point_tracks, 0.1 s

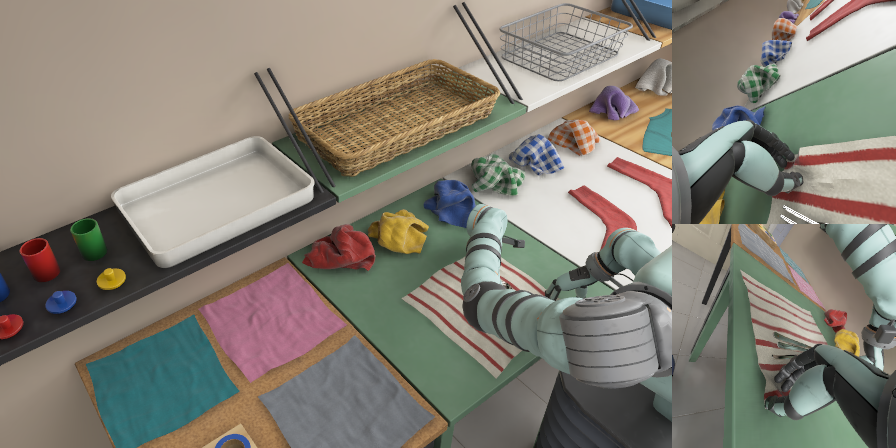R 512 185 1323, 4 76 65, -99 -8 15, 18, tips 13 24 105, 18 55 106, 3 53 105. L 366 72 1465, 5 76 65, -17 65 -75, 17, tips 13 -23 105, 18 -53 106, 4 -53 105. Base. Camera 1028, -4 -76 -65
0: (574.2, 267.2, 1.245)
1: (571.1, 306.0, 1.320)
2: (553.4, 304.3, 1.326)
3: (0.013, 0.024, 0.105)
4: (0.018, 0.055, 0.106)
5: (0.003, 0.053, 0.105)
10: (487.6, 214.7, 1.388)
11: (481.9, 256.8, 1.452)
12: (481.6, 246.7, 1.479)
13: (0.013, -0.023, 0.105)
14: (0.018, -0.053, 0.106)
15: (0.004, -0.053, 0.105)
base: (0.000, 0.000, 0.000)

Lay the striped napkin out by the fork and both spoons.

0: (573.1, 268.0, 1.247)
1: (568.0, 306.4, 1.322)
2: (554.7, 305.2, 1.326)
3: (0.013, 0.028, 0.105)
4: (0.018, 0.049, 0.106)
5: (0.003, 0.048, 0.105)
10: (487.0, 216.5, 1.388)
11: (481.2, 257.1, 1.456)
12: (481.0, 250.0, 1.476)
13: (0.013, -0.029, 0.105)
14: (0.018, -0.046, 0.106)
15: (0.004, -0.048, 0.105)
